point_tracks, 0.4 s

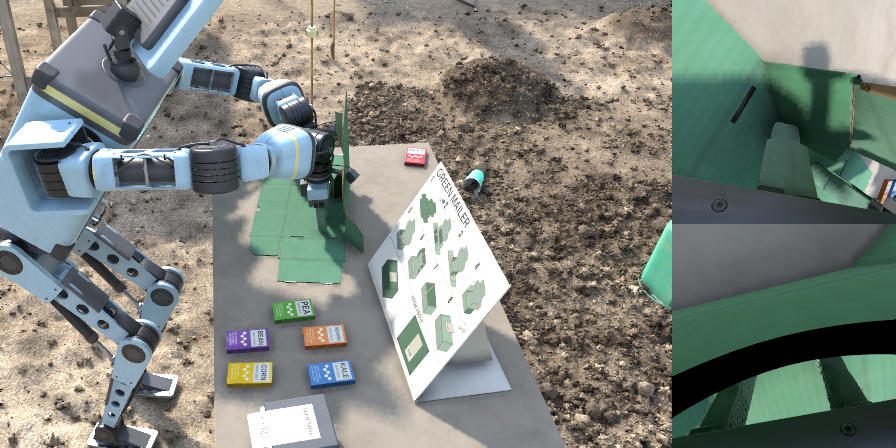R -31 -12 1971, 8 82 57, -5 58 -81, 50. L -12 -96 2070, 43 90 3, 28 -10 -96, 0. Base. Camera 1948, 1 -81 -58
0: (317.6, 176.7, 1.902)
1: (323.2, 210.1, 1.999)
2: (321.3, 226.6, 1.942)
10: (310.3, 143.7, 2.066)
11: (331.6, 185.3, 2.060)
12: (329.5, 186.4, 2.079)
base: (0.000, 0.000, 0.000)

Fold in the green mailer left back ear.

0: (317.8, 182.7, 1.913)
1: (323.4, 215.7, 2.011)
2: (321.5, 232.3, 1.953)
10: (300.2, 144.8, 2.067)
11: (321.8, 186.3, 2.061)
12: (319.7, 187.4, 2.081)
